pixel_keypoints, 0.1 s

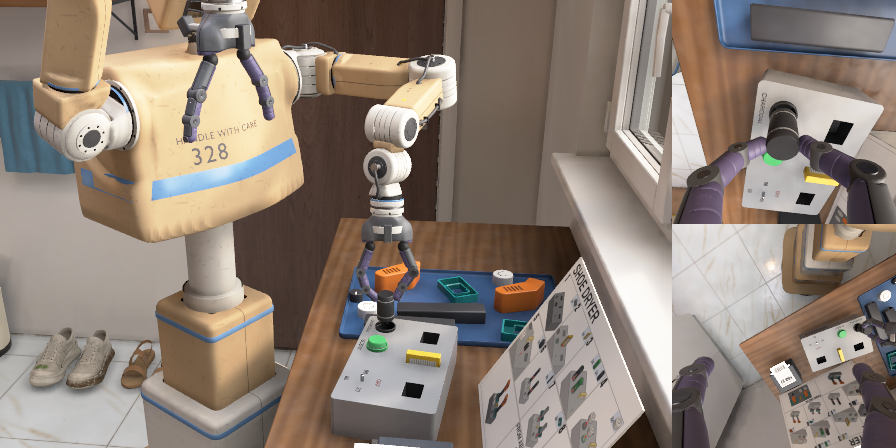R -146 -143 1057, 1 93 38, 64 -30 71, 126, tips 0 -74 146, 0 74 147. L 92 128 1395, 0 98 17, 100 0 -2, 25, tips 0 20 145, 0 -22 146. Base. Camera 1626, -1 -93 -38

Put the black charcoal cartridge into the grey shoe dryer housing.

R390214500355361500432330500 L549508500557604500541604500t500473487i500540478 B500500500
